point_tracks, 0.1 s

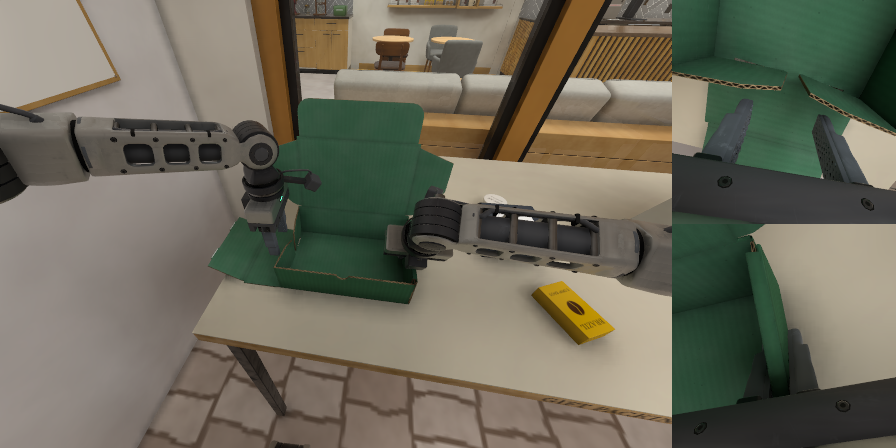R 151 64 545, 7 31 95, 99 10 -11, 9. L -122 29 535, 2 72 69, -9 69 -72, 56. Base. Head 5 43. Camera 444, 0 -73 -68
0: (418.7, 239.0, 0.431)
1: (398.2, 252.1, 0.547)
2: (412.0, 253.6, 0.544)
10: (265.5, 190.9, 0.452)
11: (272.5, 250.7, 0.507)
12: (281.7, 224.4, 0.562)
base: (0.000, 0.000, 0.000)
head: (0.087, 0.749)

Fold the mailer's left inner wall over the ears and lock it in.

0: (418.0, 243.2, 0.438)
1: (398.0, 254.9, 0.553)
2: (411.3, 256.3, 0.550)
10: (249.3, 184.7, 0.444)
11: (265.1, 240.3, 0.511)
12: (268.5, 222.9, 0.546)
head: (0.086, 0.748)
